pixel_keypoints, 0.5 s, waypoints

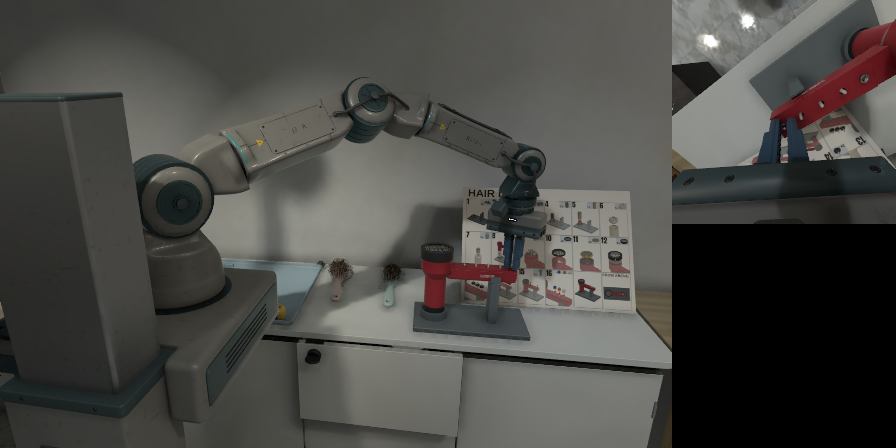R 386 86 1032, 2 95 32, -77 -19 62, 7. Base. Camera 557, -2 -95 -31

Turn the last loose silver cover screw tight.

R679480500683562492666553507 B500500500
